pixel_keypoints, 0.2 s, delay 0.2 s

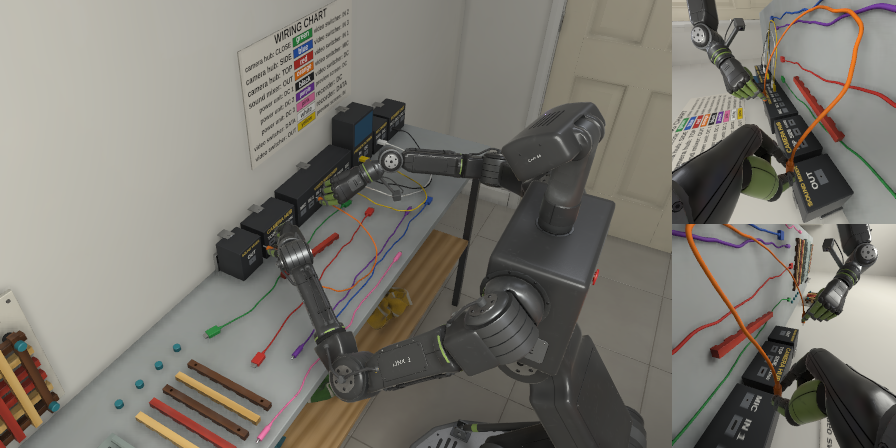R -32 -72 1623, -71 19 68, -51 53 -68, 0, tips 18 36 124, 16 58 125, 7 45 63, -10 44 55, -22 42 51. L -161 64 1453, -69 17 70, -53 53 -66, 0, tips 16 -37 124, 17 -57 126, 6 -45 62, -10 -43 56, -22 -41 51. Base. Camera 1911, -1 -78 -62

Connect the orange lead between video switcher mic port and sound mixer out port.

R512467526484478523482481527t500511497i501490496m500500500r500500500l500500500 L462546529431557528436551528t500489496i501514495m500500500r500500500l500500500 B500500500
